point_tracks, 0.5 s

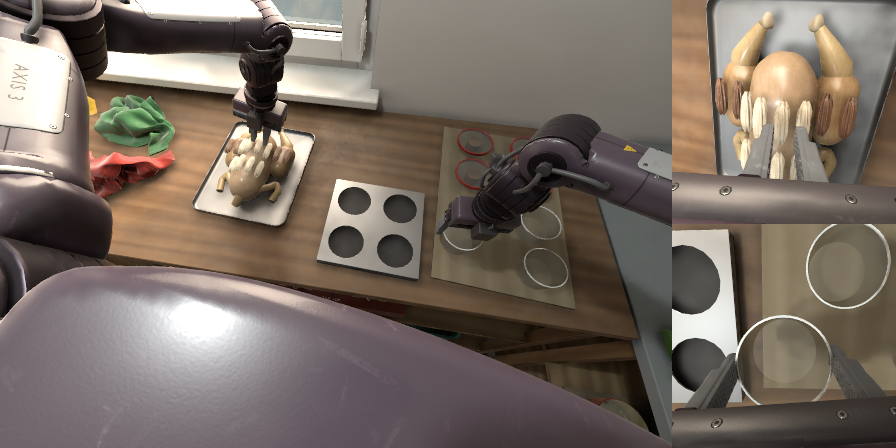R 274 16 621, 2 34 94, 99 12 -6, 86. L -194 -219 732, -25 40 88, 94 32 13, 20. Base. Camera 663, 0 -47 -88
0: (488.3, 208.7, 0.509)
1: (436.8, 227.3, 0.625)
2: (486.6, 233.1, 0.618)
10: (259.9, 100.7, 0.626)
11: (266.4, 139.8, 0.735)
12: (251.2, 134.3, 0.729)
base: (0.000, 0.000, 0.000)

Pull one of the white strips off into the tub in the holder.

0: (418.9, 177.0, 0.541)
1: (381.8, 207.3, 0.648)
2: (423.5, 198.4, 0.659)
10: (259.5, 100.7, 0.627)
11: (266.1, 139.8, 0.736)
12: (251.0, 134.3, 0.731)
